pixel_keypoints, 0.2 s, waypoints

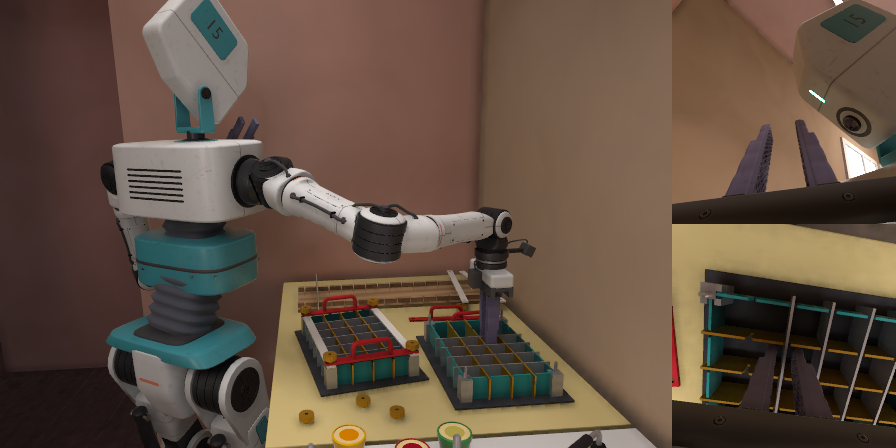R 330 250 1107, 3 98 21, 8 21 -98, 19. L -230 -261 1327, 48 -65 -59, -76 2 -64, 30. Base. Camera 1347, -3 -98 -21

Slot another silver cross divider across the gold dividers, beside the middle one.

R652592500646663503654677497 L395399500 B500500500
